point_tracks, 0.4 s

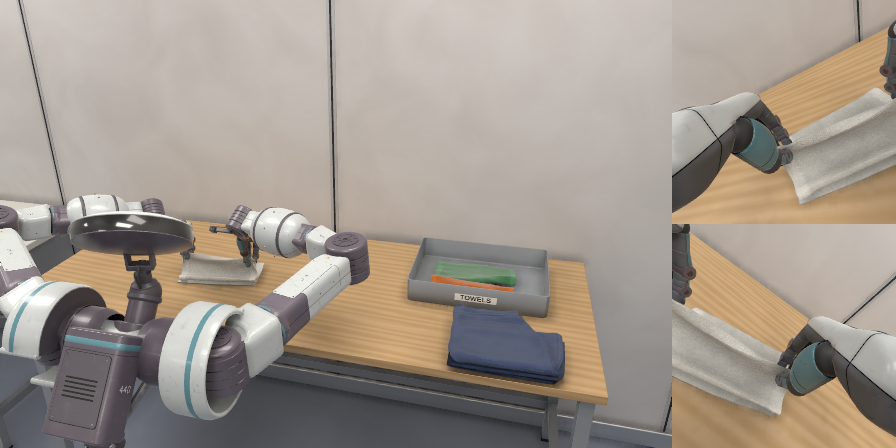R -305 129 2055, -2 87 49, 14 -48 86, 3, tips 23 48 152, 30 71 155, 6 71 154. L -530 104 2090, 11 87 49, -14 50 -86, 2, tips 23 -46 152, 30 -69 155, 6 -69 154. Base. Camera 1799, -2 -92 -40
0: (246.3, 230.1, 1.997)
1: (247.4, 261.4, 2.046)
2: (249.1, 257.9, 2.065)
3: (0.023, 0.048, 0.152)
4: (0.030, 0.071, 0.155)
5: (0.006, 0.071, 0.154)
10: (178.5, 223.0, 2.032)
11: (185.4, 253.9, 2.081)
12: (187.7, 250.5, 2.100)
13: (0.023, -0.046, 0.152)
14: (0.030, -0.069, 0.155)
15: (0.006, -0.069, 0.154)
base: (0.000, 0.000, 0.000)

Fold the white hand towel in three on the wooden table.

0: (243.1, 230.8, 1.958)
1: (245.3, 260.9, 2.018)
2: (246.8, 257.3, 2.034)
3: (0.022, 0.060, 0.148)
4: (0.030, 0.062, 0.151)
5: (0.006, 0.066, 0.152)
10: (173.0, 223.0, 1.987)
11: (181.5, 252.8, 2.046)
12: (183.5, 249.3, 2.063)
13: (0.023, -0.058, 0.148)
14: (0.030, -0.060, 0.151)
15: (0.006, -0.066, 0.153)
